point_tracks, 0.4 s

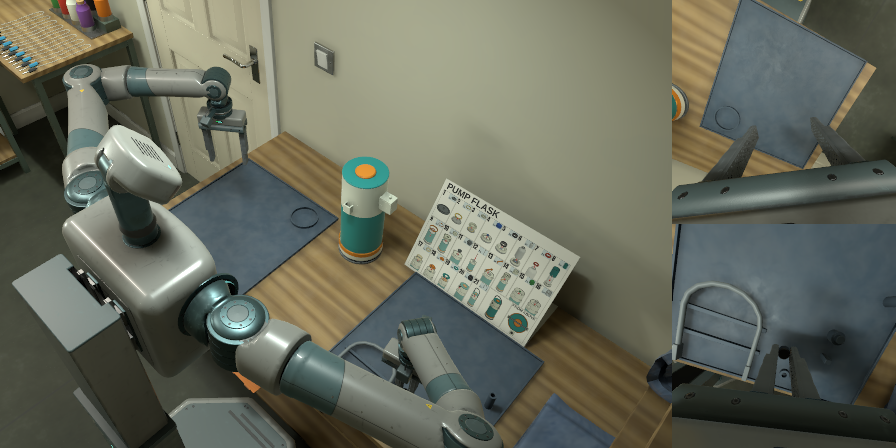R 171 413 1427, -1 67 74, 84 41 -36, 19. L -320 -197 1723, -1 68 73, -99 -11 10, 90. Base. Camera 1393, 1 -68 -73
0: (409.3, 366.1, 1.338)
1: (397.2, 385.9, 1.434)
2: (411.0, 394.0, 1.420)
10: (222.4, 124.7, 1.635)
11: (210.1, 155.0, 1.729)
12: (245.8, 158.9, 1.718)
base: (0.000, 0.000, 0.000)

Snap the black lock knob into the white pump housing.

0: (408.6, 307.9, 1.327)
1: (399.2, 335.0, 1.417)
2: (407.3, 337.1, 1.413)
10: (222.5, 124.6, 1.636)
11: (210.2, 155.0, 1.730)
12: (245.9, 158.8, 1.719)
